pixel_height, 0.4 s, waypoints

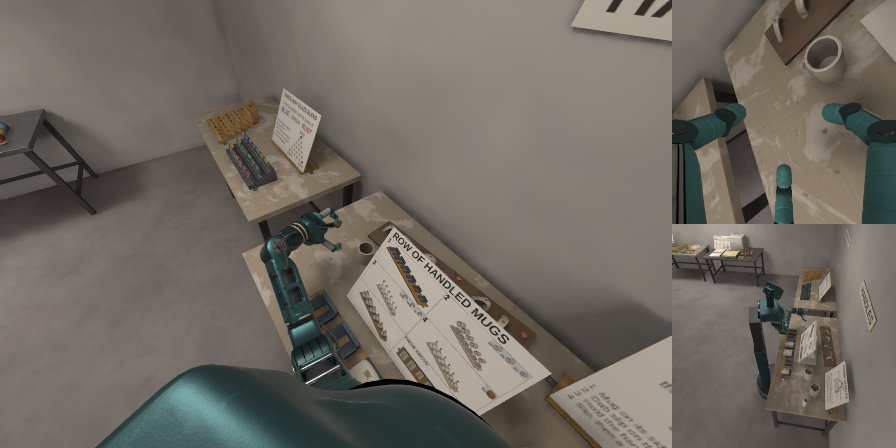R -21 608 510, 45 73 51, -36 67 -65, 88, tips 0 -52 152, 45 26 152, -45 26 152. Base. Head 40 48. Camera 766, 0 74 67, 100 0 0

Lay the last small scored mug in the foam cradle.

R345231136451501529501t500500500i500501500m500500500 B500500500 E500500
